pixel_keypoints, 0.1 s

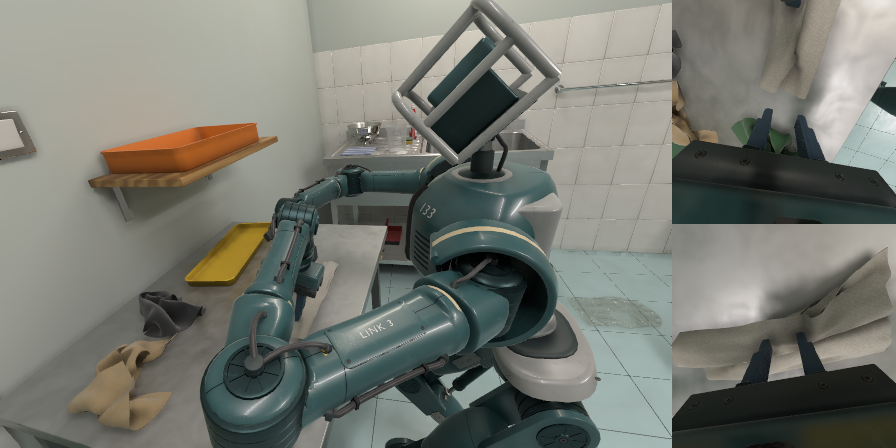R -84 160 815, 10 91 41, 28 -42 86, 36. L -97 176 635, -15 86 48, 95 26 -17, 32. Base. Camera 1330, -10 -90 -42

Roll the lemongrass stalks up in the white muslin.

R460529500463599500471581500 L455558497472638493430618505 B500500500
